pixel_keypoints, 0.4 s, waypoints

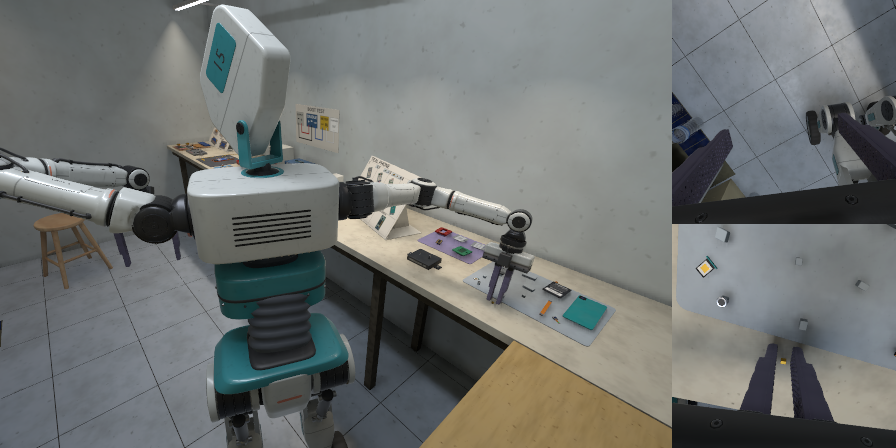R 502 234 1023, -15 95 28, 73 30 -61, 17. L -565 107 999, -2 91 42, 95 -11 30, 128. Base. Camera 1446, 2 -91 -42

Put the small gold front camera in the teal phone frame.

R663564453651601491663608491 L309497500 B500500500
